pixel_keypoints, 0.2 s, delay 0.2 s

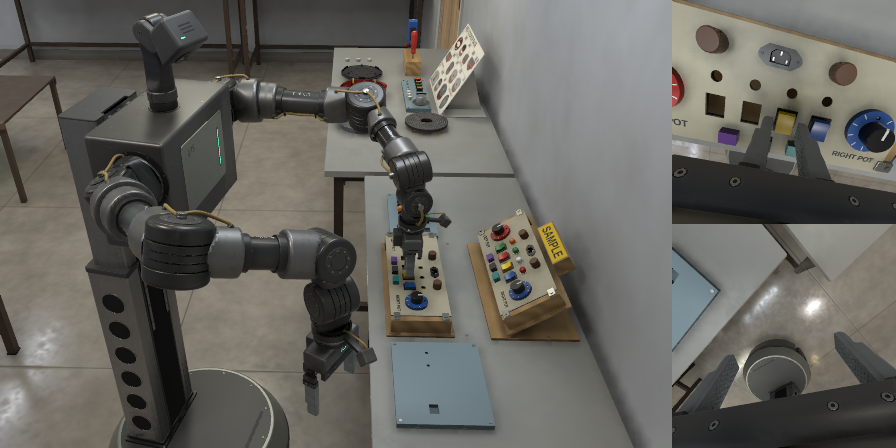R -7 297 1179, 0 84 54, -54 45 -71, 110. L 187 113 1652, 0 84 54, -2 54 -84, 26. Camera 1069, 0 -84 -54

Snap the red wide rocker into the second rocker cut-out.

R495667500514708500475775500 L577482519574548517573531520
